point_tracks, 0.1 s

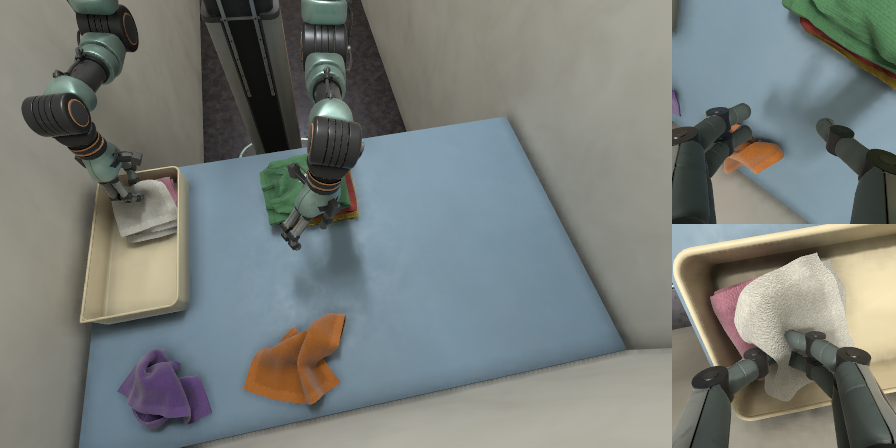R -483 -77 761, 2 49 87, 8 87 -49, 3, tips 0 -11 144, 12 8 145, -12 9 146. L -55 16 655, -22 58 78, 74 -43 53, 61, tips 0 39 146, 12 -38 147, -12 -38 147. Base. Camera 760, 0 -40 -92
0: (100.8, 157.6, 0.656)
1: (135.2, 187.0, 0.767)
2: (133.0, 194.7, 0.756)
3: (0.000, -0.011, 0.144)
4: (0.012, 0.008, 0.145)
5: (-0.012, 0.009, 0.146)
10: (319.0, 192.5, 0.561)
11: (323.3, 222.5, 0.676)
12: (292.8, 239.6, 0.634)
13: (0.000, 0.039, 0.146)
14: (0.012, -0.038, 0.147)
15: (-0.012, -0.038, 0.147)
base: (0.000, 0.000, 0.000)

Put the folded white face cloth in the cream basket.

0: (105.0, 159.4, 0.669)
1: (138.2, 188.1, 0.779)
2: (136.3, 194.9, 0.769)
3: (0.000, 0.015, 0.129)
4: (0.012, -0.012, 0.135)
5: (-0.012, -0.012, 0.135)
10: (319.1, 192.5, 0.561)
11: (323.3, 222.5, 0.676)
12: (292.9, 239.6, 0.634)
13: (0.000, 0.040, 0.145)
15: (-0.012, -0.039, 0.146)
